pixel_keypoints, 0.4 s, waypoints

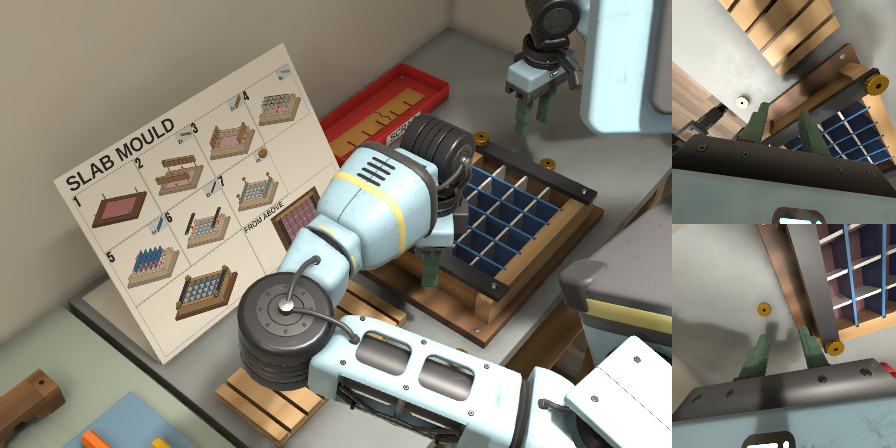R 325 -170 1389, 3 71 70, -77 46 -44, 42. L 129 56 1164, 3 71 71, 5 -71 71, 42. Base. Camera 971, -2 -71 -70

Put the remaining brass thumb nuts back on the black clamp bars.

R721250501711326507708360496 L611492477595565477618610480 B500500500
